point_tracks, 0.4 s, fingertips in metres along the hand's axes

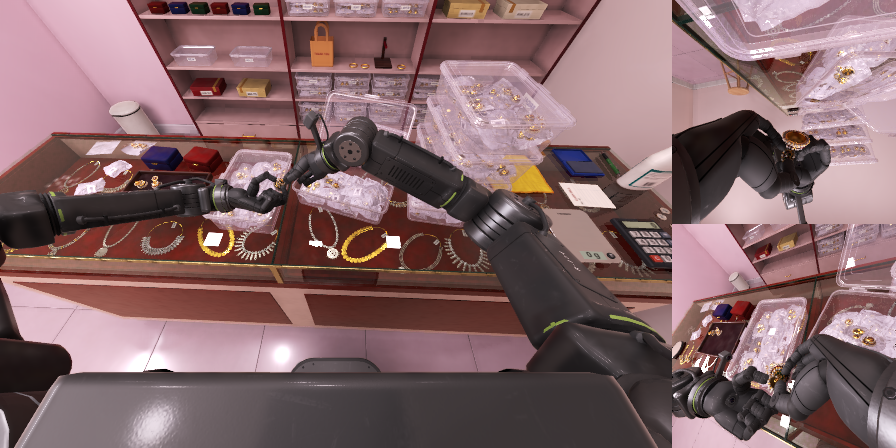R -121 -100 521, -82 55 17, -7 -39 92, 3, tips 15 28 91, 15 51 92, 5 36 63, -8 33 55, -18 33 50. L -125 -97 515, 78 -61 -14, -62 -71 -34, 8, tips 14 -24 91, 15 -52 92, 6 -38 53, -9 -36 47, -19 -35 44. Head 0 54. Camera 1452, 0 -58 -82
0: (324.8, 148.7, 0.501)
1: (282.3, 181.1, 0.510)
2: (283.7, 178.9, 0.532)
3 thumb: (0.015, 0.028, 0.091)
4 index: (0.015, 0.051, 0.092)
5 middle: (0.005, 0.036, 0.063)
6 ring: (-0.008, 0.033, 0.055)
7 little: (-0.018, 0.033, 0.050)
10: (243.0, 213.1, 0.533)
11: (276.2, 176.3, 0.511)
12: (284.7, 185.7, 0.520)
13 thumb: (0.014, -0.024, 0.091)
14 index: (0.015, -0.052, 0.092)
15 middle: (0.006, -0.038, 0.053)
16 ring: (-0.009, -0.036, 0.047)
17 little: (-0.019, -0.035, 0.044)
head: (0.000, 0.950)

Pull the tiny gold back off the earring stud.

0: (322.8, 150.3, 0.500)
1: (280.4, 182.8, 0.511)
2: (281.9, 180.5, 0.532)
3 thumb: (0.014, 0.028, 0.091)
5 middle: (0.005, 0.037, 0.063)
7 little: (-0.018, 0.033, 0.051)
10: (243.0, 213.1, 0.533)
11: (277.5, 177.6, 0.512)
12: (283.6, 184.3, 0.519)
13 thumb: (0.015, -0.029, 0.089)
14 index: (0.016, -0.046, 0.089)
17 little: (-0.018, -0.035, 0.044)
